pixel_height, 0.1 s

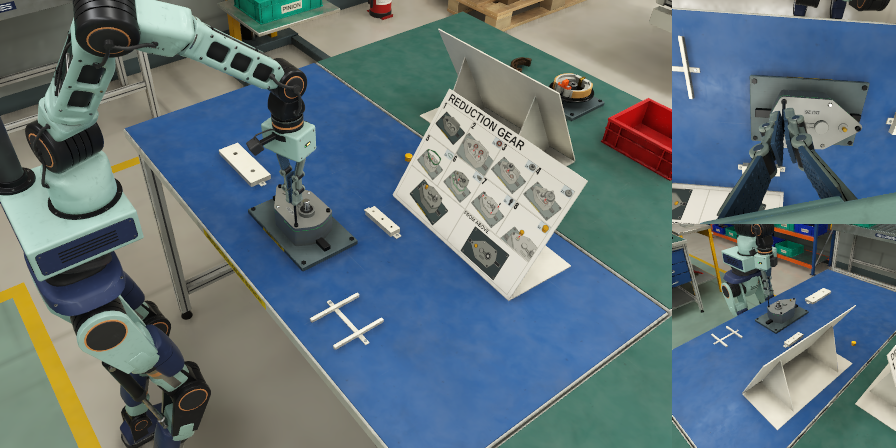R -100 894 1084, 1 100 1, -81 0 59, 4. Base. Camera 1057, -1 67 74, 100 1 0

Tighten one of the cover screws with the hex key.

R293195159500500500496 B500500500
